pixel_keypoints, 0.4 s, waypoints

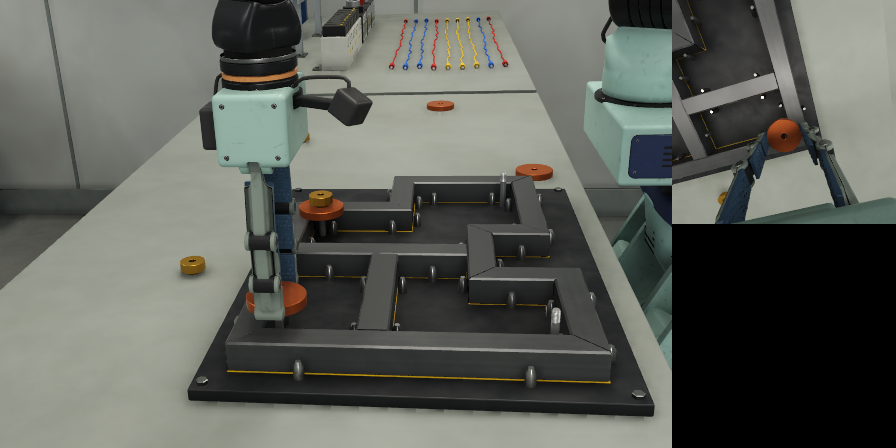R -55 52 732, 5 93 37, -14 37 -92, 54. Base. Camera 1251, -5 -93 -37

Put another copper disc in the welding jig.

R430404504447568497432614510 B500500500
